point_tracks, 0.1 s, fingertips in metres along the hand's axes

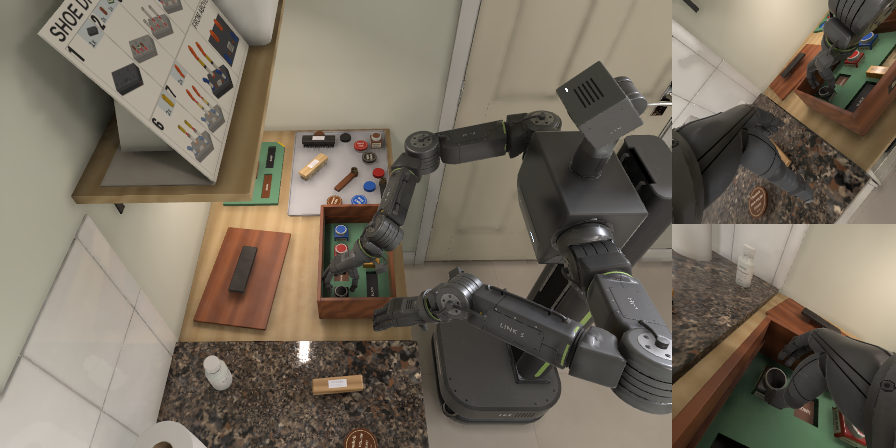R 13 167 1177, -4 81 59, -100 -6 1, 44, tips 12 11 104, 20 68 105, 5 67 106, -9 35 48, -18 35 43. L 142 213 976, 4 63 78, 96 18 -19, 81, tips 13 10 103, 18 -89 104, 3 -90 105, -11 -90 102, -24 -88 86. Base. Camera 1088, -3 -63 -78
0: (342.4, 251.3, 1.106)
1: (352.3, 287.4, 1.176)
2: (327.9, 286.0, 1.177)
3 thumb: (0.012, 0.011, 0.104)
4 index: (0.020, 0.068, 0.105)
5 middle: (0.005, 0.067, 0.106)
6 ring: (-0.009, 0.035, 0.048)
7 little: (-0.018, 0.035, 0.043)
10: (405.1, 293.4, 0.882)
11: (423.6, 326.5, 0.966)
12: (377.5, 316.2, 0.985)
13 thumb: (0.013, 0.010, 0.103)
14 index: (0.018, -0.089, 0.104)
15 middle: (0.003, -0.090, 0.105)
16 ring: (-0.011, -0.090, 0.102)
17 little: (-0.024, -0.088, 0.086)
base: (0.000, 0.000, 0.000)

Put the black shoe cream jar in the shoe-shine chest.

0: (340.5, 233.7, 1.072)
1: (351.4, 272.0, 1.142)
2: (325.5, 270.3, 1.144)
3 thumb: (0.013, 0.011, 0.105)
5 middle: (0.005, 0.069, 0.105)
6 ring: (-0.009, 0.034, 0.050)
7 little: (-0.018, 0.033, 0.048)
10: (405.0, 293.4, 0.882)
11: (423.6, 326.6, 0.966)
12: (377.5, 316.2, 0.985)
